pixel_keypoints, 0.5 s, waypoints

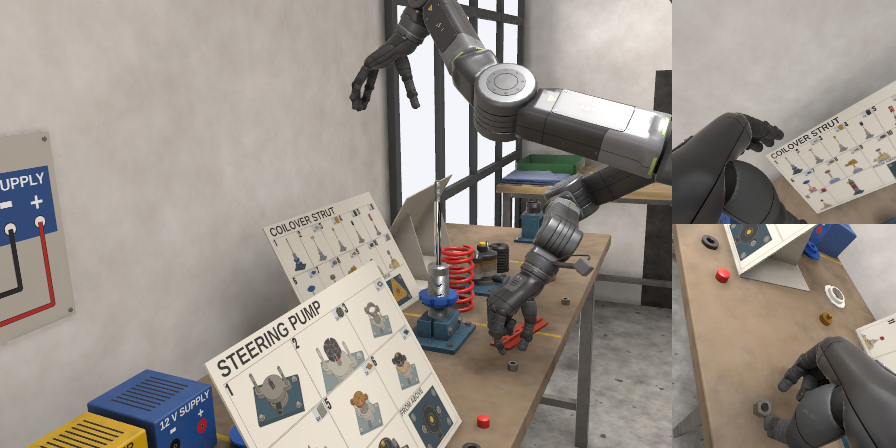R 334 231 1206, 5 97 23, -95 11 -28, 15, tips 15 26 125, 15 68 126, 6 44 74, -10 40 66, -22 39 60. L 105 -245 1294, 5 97 23, 88 7 -47, 96, tips 15 12 123, 21 -106 124, 4 -106 125, -13 -107 122, -28 -104 102. Base. Camera 567, -5 -97 -23

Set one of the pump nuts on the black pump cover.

R675616506681702505668706507t500500500i500500500m500500500r500500500l500500500 L549228500 B500500500
